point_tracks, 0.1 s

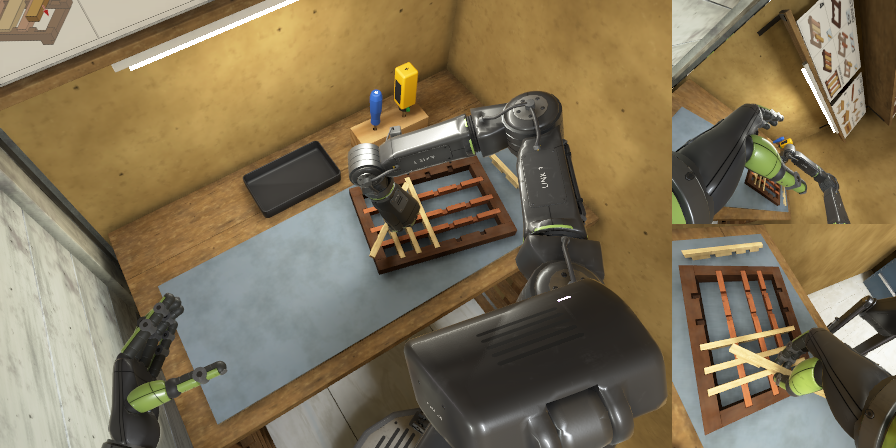R 127 -23 1146, -13 23 96, 86 50 0, 7, tips 15 35 124, 24 57 126, 7 57 125, -10 42 56, -22 42 51. L -177 135 629, 74 -63 22, 64 58 -50, 96, tips 15 12 123, 21 -106 124, 4 -106 125, -13 -107 122, -28 -104 102. Base. Camera 1078, -6 -51 -86
0: (406.7, 197.6, 1.030)
1: (387.0, 209.7, 1.146)
2: (397.5, 215.8, 1.146)
3: (0.015, 0.035, 0.124)
4: (0.024, 0.057, 0.126)
5: (0.007, 0.057, 0.125)
6: (-0.010, 0.042, 0.056)
7: (-0.022, 0.042, 0.051)
10: (107.3, 404.1, 0.602)
11: (215.1, 368.5, 0.600)
12: (167.2, 302.9, 0.658)
13: (0.015, 0.012, 0.123)
14: (0.021, -0.106, 0.124)
15: (0.004, -0.106, 0.125)
16: (-0.013, -0.107, 0.122)
17: (-0.028, -0.104, 0.102)
base: (0.000, 0.000, 0.000)

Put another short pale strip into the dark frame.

0: (411.4, 188.7, 1.036)
1: (396.3, 206.5, 1.151)
2: (404.7, 209.7, 1.150)
3: (0.017, 0.051, 0.119)
4: (0.022, 0.048, 0.123)
5: (0.005, 0.049, 0.121)
6: (-0.010, 0.043, 0.056)
7: (-0.021, 0.042, 0.051)
10: (107.4, 404.1, 0.602)
11: (215.2, 368.6, 0.600)
12: (167.2, 302.9, 0.658)
